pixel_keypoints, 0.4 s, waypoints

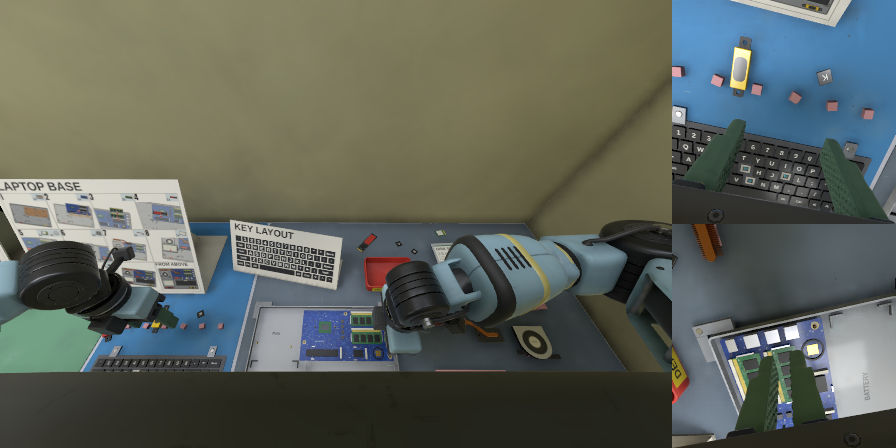R 113 231 481, 0 64 77, -1 77 -64, 12. L -378 203 471, -1 64 77, 100 1 0, 63. Base. Head 0 50. Camera 586, 0 -64 -77

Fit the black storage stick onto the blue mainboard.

R564632502551649502553672502 L276609500340643500300643500 B500444501 E500500
